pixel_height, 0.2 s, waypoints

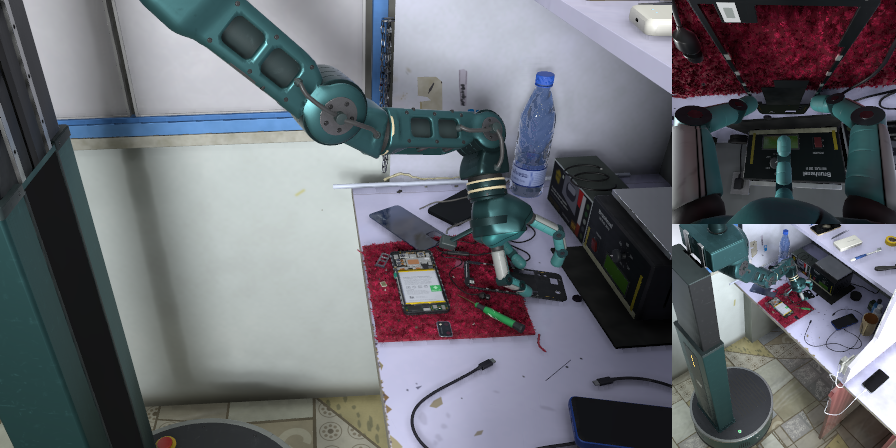R 313 597 786, 59 81 -8, 52 -29 81, 65, tips 0 -43 150, 38 22 151, -30 17 149. Camera 628, -1 54 84, 100 2 0

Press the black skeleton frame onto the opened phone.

R534269030500500500485t500507498i492495499m500499500
